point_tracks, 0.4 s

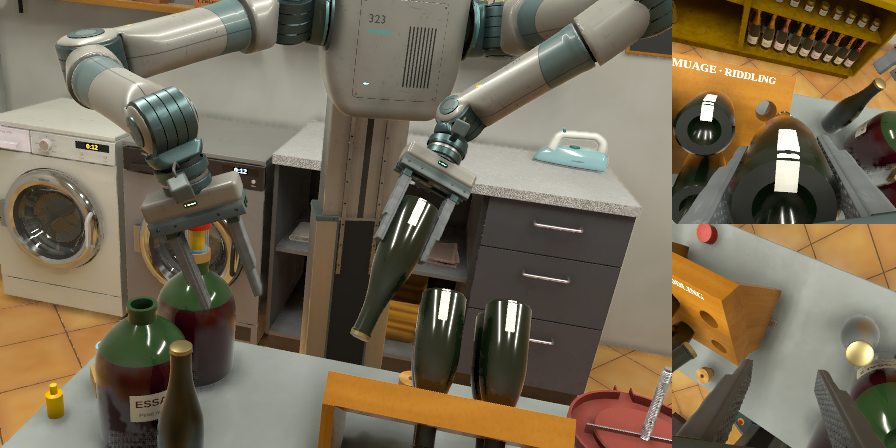R -151 97 860, 25 87 42, -96 26 3, 65. L 109 35 993, -43 86 -28, -88 -47 -10, 69. Base. Camera 744, 9 -92 -37
0: (200.1, 217.2, 0.810)
1: (257.6, 283.4, 0.859)
2: (200.7, 298.6, 0.862)
10: (429.3, 182.8, 1.026)
11: (377.6, 231.5, 0.988)
12: (424.2, 256.8, 0.997)
base: (0.000, 0.000, 0.000)

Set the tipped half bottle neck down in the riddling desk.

0: (183.7, 236.3, 0.804)
1: (218.4, 313.6, 0.855)
2: (156.7, 315.5, 0.843)
10: (400.7, 192.0, 1.020)
11: (363.6, 253.1, 0.981)
12: (410.0, 265.1, 0.986)
